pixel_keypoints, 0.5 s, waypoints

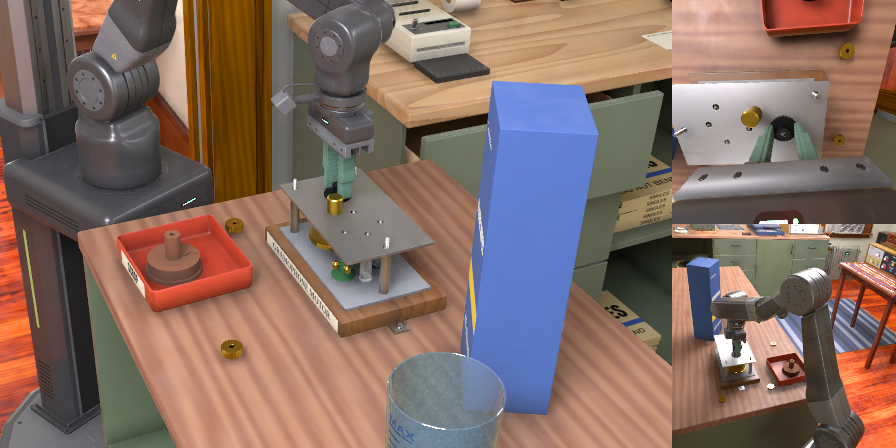R 3 -58 1483, -3 85 52, -49 -47 73, 29. Base. Camera 850, 3 -85 -52

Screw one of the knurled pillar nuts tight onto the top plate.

R502307487509435485489409489
